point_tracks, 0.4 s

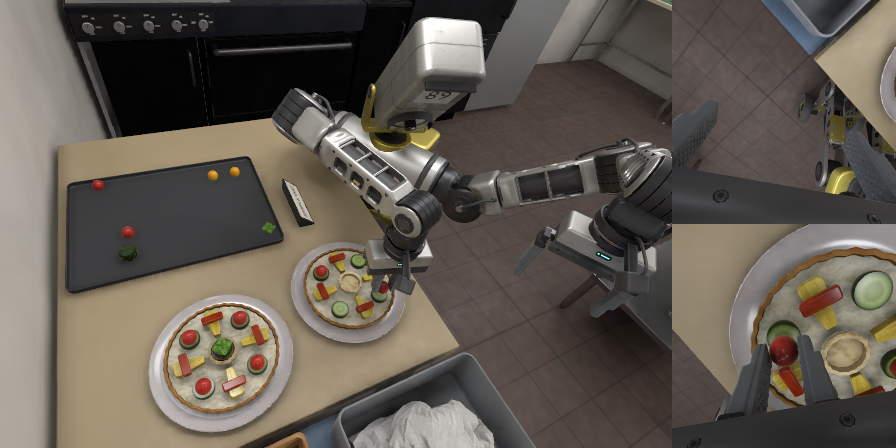R 95 121 731, -14 65 74, -98 3 -21, 24. L 346 98 573, -14 66 74, -83 -48 27, 110. Base. Camera 675, 14 -66 -74
0: (399.6, 247.3, 0.642)
1: (393.6, 283.1, 0.736)
2: (372.4, 284.5, 0.727)
10: (611.2, 237.4, 0.484)
11: (517.3, 264.6, 0.591)
12: (600.8, 308.8, 0.555)
base: (0.000, 0.000, 0.000)

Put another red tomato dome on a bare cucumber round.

0: (397.7, 249.6, 0.650)
1: (391.9, 285.0, 0.743)
2: (371.2, 286.3, 0.734)
10: (611.1, 237.5, 0.484)
11: (517.1, 264.6, 0.591)
12: (600.6, 308.8, 0.555)
